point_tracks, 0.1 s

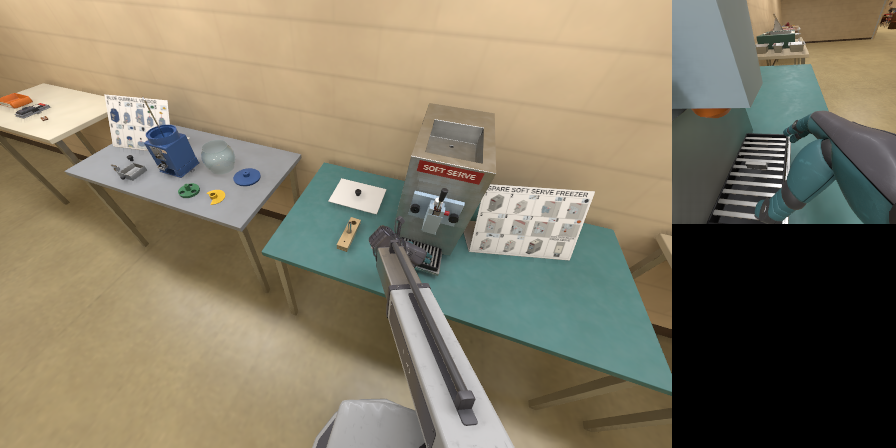R 310 107 1025, 30 9 95, 82 49 -31, 93, tips 15 -7 122, 24 102 120, 6 102 123, -9 32 78, -18 32 70. Base. Head 21 48. Camera 961, 0 -66 -75
0: (414.7, 251.0, 0.911)
1: (402.1, 243.2, 1.042)
2: (428.8, 258.3, 1.007)
3: (0.015, -0.007, 0.122)
4: (0.024, 0.102, 0.120)
5: (0.006, 0.102, 0.123)
6: (-0.009, 0.032, 0.078)
7: (-0.018, 0.032, 0.070)
base: (0.000, 0.000, 0.000)
head: (0.370, 0.846)

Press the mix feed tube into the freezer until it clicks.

0: (408.8, 244.0, 0.914)
1: (394.4, 242.7, 1.042)
2: (418.6, 251.6, 1.019)
3: (0.015, 0.003, 0.122)
4: (0.024, 0.094, 0.122)
5: (0.006, 0.091, 0.123)
6: (-0.009, 0.031, 0.077)
7: (-0.018, 0.033, 0.070)
